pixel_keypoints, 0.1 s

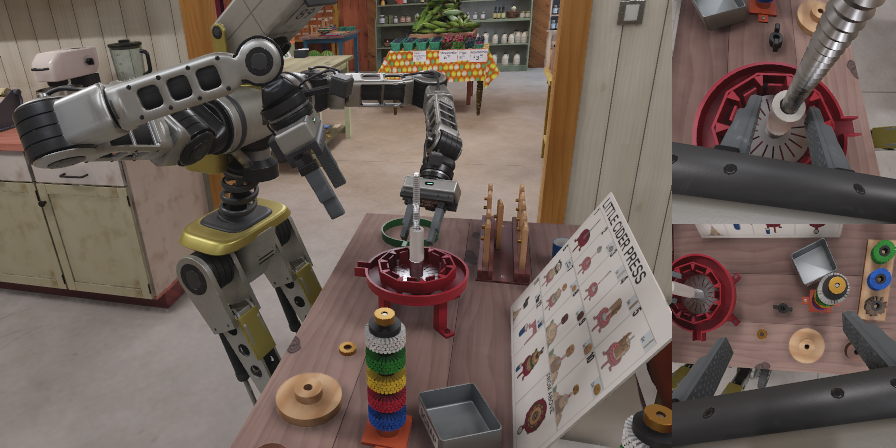R 0 -45 755, 48 81 35, -3 41 -91, 110. L 163 24 1046, -32 89 -31, -87 -15 46, 44. Base. Camera 1394, -6 -91 -41

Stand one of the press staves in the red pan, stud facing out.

R457343500 L600423507569497508600504508 B500500500
